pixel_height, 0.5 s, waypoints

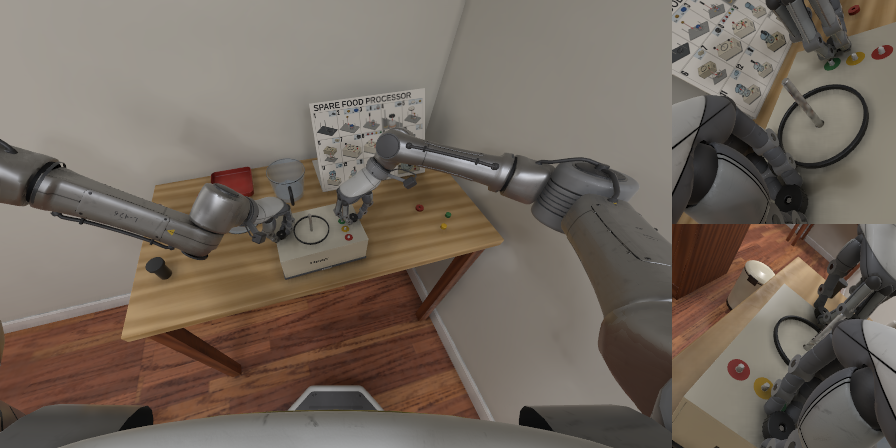R 48 566 468, -1 100 0, -94 -1 -34, 18, tips 15 29 134, 26 62 135, 6 64 135, -11 44 67. L -148 565 411, 1 100 2, -54 2 -84, 18, tips 15 -31 134, 25 -65 135, 6 -65 135, -11 -44 63. Base. Head 0 52. Camera 686, 0 79 62, 100 0 0

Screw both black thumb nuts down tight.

R352216120500532499483t502528490i497486494m500485493r500501494 L280232121500531500484t502470488i497515494m500515493r500497497 B500500500
